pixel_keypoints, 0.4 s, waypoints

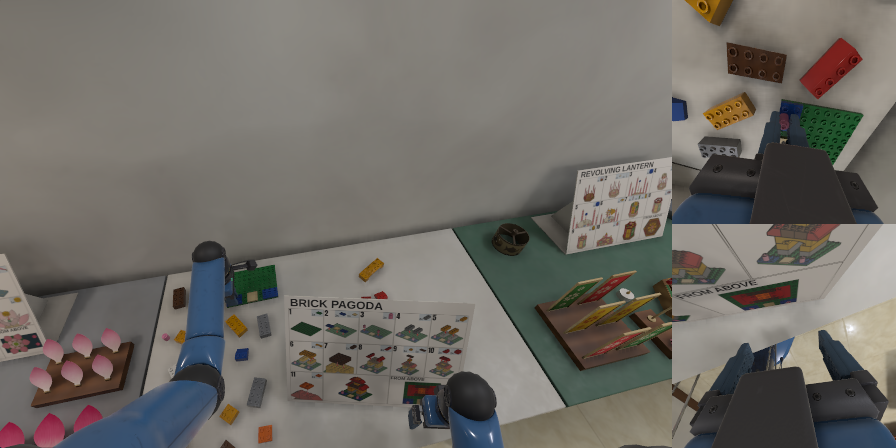R 221 438 649, 0 68 73, 100 2 -2, 94. L -319 231 903, 0 68 74, -23 -71 66, 14. Base. Camera 852, 0 -68 -73

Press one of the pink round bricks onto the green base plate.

R614775500 L385579500396600506396621494 B500500500
